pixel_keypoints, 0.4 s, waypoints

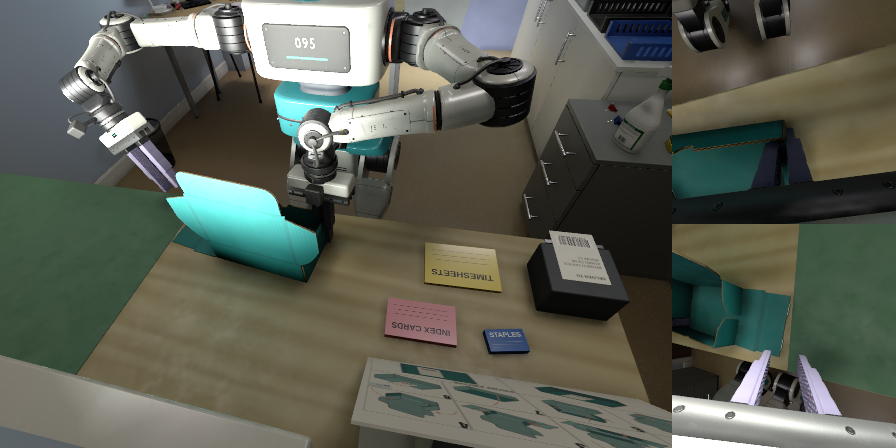R -409 -100 816, 48 73 48, -81 15 57, 42. L -25 24 755, 3 73 68, 94 21 -27, 9. Base. Camera 1335, -6 -67 -74

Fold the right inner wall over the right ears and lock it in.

R303393521346448520333455519 L492457497494518505486514500 B500500500
